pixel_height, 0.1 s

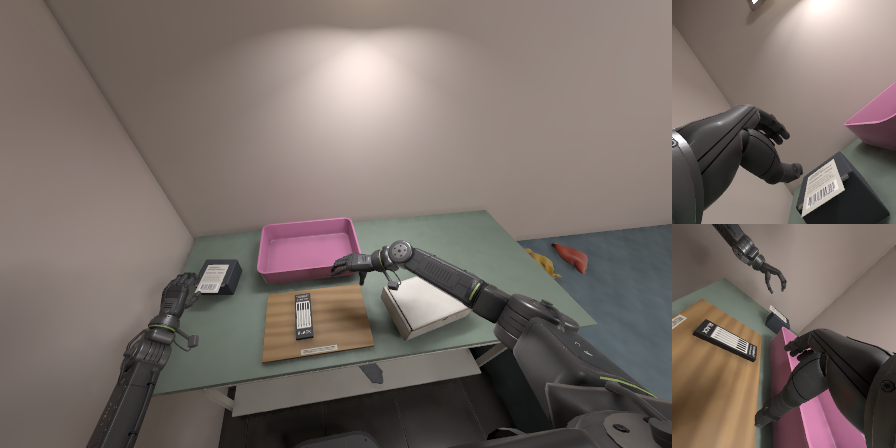R 39 619 408, -33 94 6, -93 -34 16, 81, tips 13 -11 103, 17 89 104, 4 90 106, -11 90 103, -24 88 86. L -414 595 364, 0 59 81, 0 81 -59, 37, tips 13 -15 104, 18 -64 105, 3 -65 105, -10 -65 102, -23 -66 92. Base. Head -9 43. Camera 757, 0 68 73, 100 0 0

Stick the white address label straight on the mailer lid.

R347277138500500500499t500501500i500499500m500499499r500500500l500500500 L197285162500500500501t500500500i500500500m500500500r500500500 B501516500
